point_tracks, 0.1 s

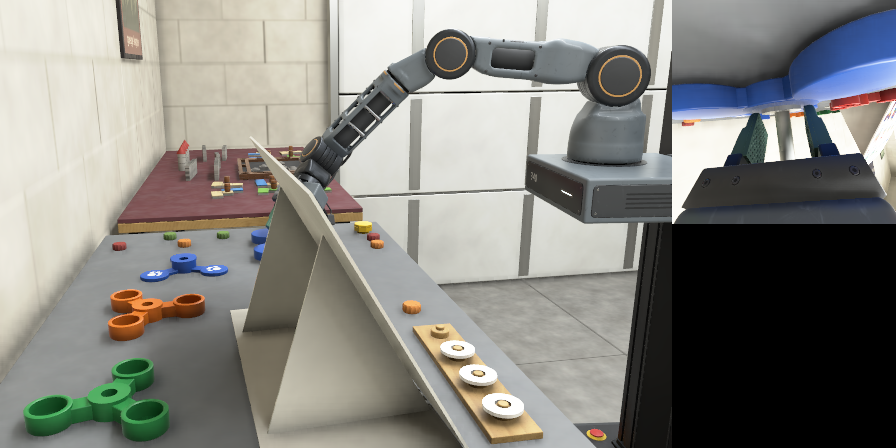R -104 9 1236, -39 81 -45, 86 13 -50, 47. Base. Camera 360, -1 -97 -25
0: (307.9, 181.4, 1.290)
1: (270.5, 225.3, 1.253)
2: (297.4, 229.8, 1.219)
base: (0.000, 0.000, 0.000)

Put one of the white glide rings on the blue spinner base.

0: (308.0, 176.2, 1.288)
1: (270.6, 220.0, 1.251)
2: (297.6, 224.4, 1.217)
